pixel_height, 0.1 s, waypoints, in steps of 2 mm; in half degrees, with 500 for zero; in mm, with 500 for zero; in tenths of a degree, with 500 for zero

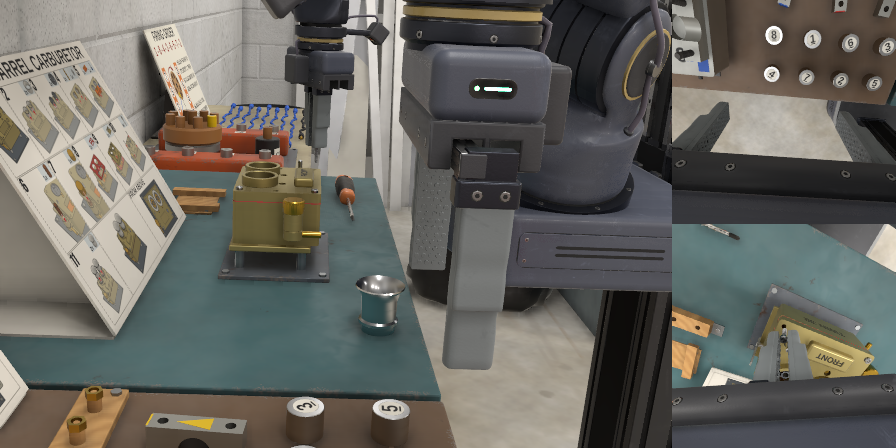R -19 194 1027, 0 100 0, 50 0 -87, 8. L 62 139 351, 0 100 0, -3 0 100, 110. Base. Camera 1128, 1 30 96, 100 -5 0

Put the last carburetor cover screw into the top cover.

R315141464500500500492 L445286494500500500500 B500500500
